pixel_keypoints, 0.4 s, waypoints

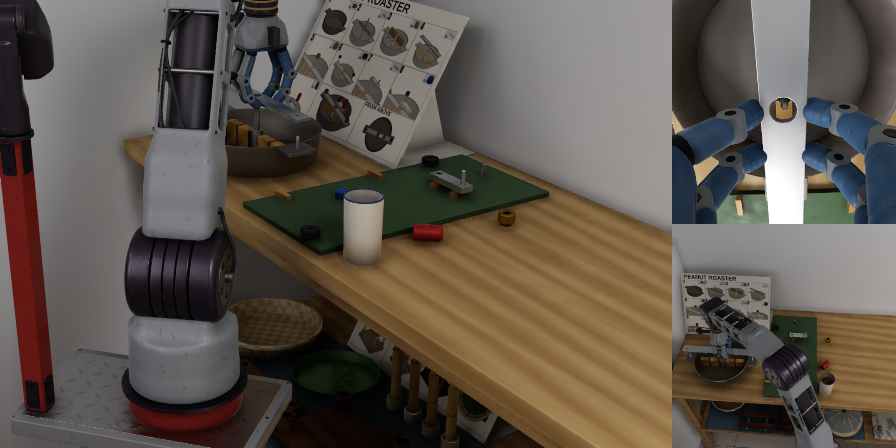R -133 -228 1930, -2 92 40, 82 -21 53, 25, tips 18 -20 146, 18 21 146, -18 21 146, -18 -21 146. Camera 656, 2 -92 -38

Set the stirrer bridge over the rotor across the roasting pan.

R425232505417331507432327503t500528486i500459476m500459477r500541477
